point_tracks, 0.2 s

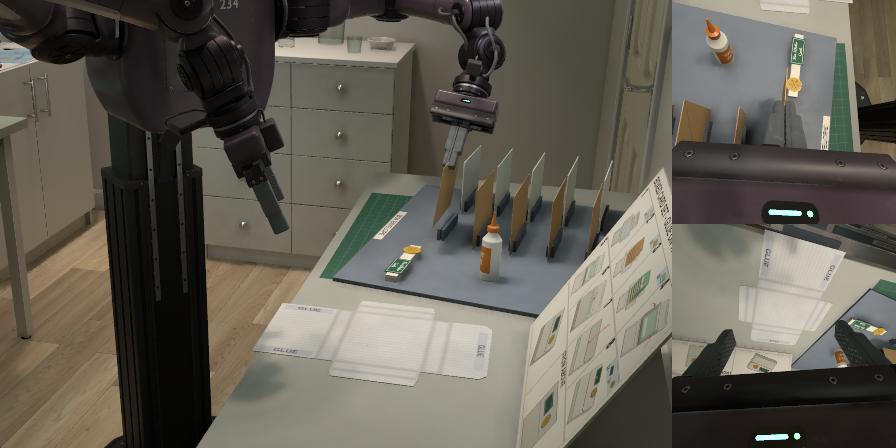R -80 -22 1170, 37 85 37, -11 -35 93, 110. L 200 -110 1522, -30 93 -20, -93 -24 27, 0. Base. Camera 600, 2 -93 -36
0: (238.4, 127.0, 1.125)
1: (278.0, 223.7, 1.109)
2: (273.3, 191.1, 1.230)
10: (467.5, 98.3, 1.546)
11: (443.5, 159.1, 1.525)
12: (454.6, 161.7, 1.519)
base: (0.000, 0.000, 0.000)

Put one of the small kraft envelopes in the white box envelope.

0: (239.3, 127.7, 1.125)
1: (278.8, 224.5, 1.109)
2: (274.1, 191.7, 1.229)
10: (475.2, 104.0, 1.495)
11: (444.1, 163.9, 1.474)
12: (455.2, 168.0, 1.470)
